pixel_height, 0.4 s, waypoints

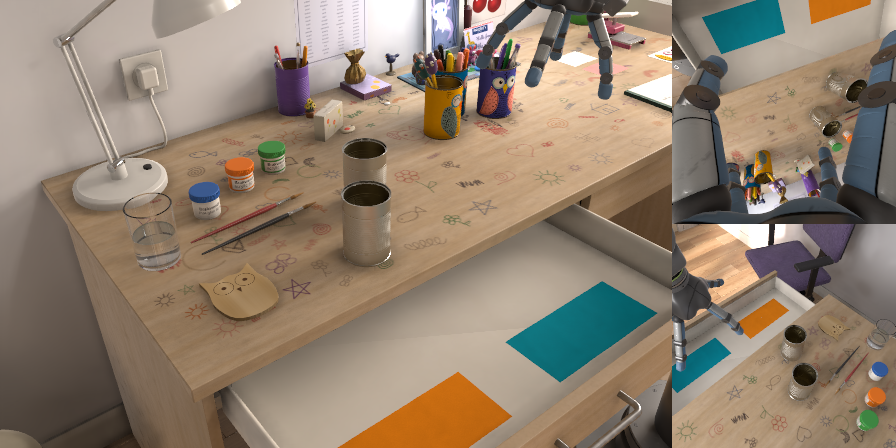R 279 361 893, -19 97 -12, -90 -12 43, 150, tips 0 -86 147, 113 0 131, 0 86 147, -113 0 131. Camera 625, -2 56 83, 100 3 0

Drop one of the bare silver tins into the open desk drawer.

R527078254495508505484t500513500i502500498m500488500r498500498
